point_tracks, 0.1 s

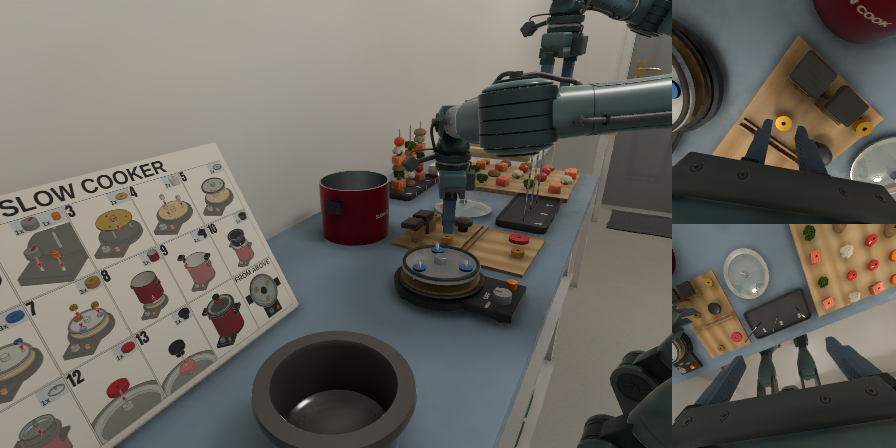R 479 -288 928, 4 92 38, 70 -30 65, 110. L 232 0 880, 3 93 38, 18 -37 91, 32. Base. Camera 399, -4 -92 -38
0: (562.4, 31.9, 0.882)
1: (542.1, 95.0, 0.886)
2: (563.9, 88.9, 0.970)
10: (450.7, 166.5, 0.835)
11: (446.0, 218.3, 0.903)
12: (447.6, 227.7, 0.856)
base: (0.000, 0.000, 0.000)

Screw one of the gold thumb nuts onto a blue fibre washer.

10: (450.5, 174.2, 0.840)
11: (445.7, 225.0, 0.909)
12: (447.5, 234.8, 0.861)
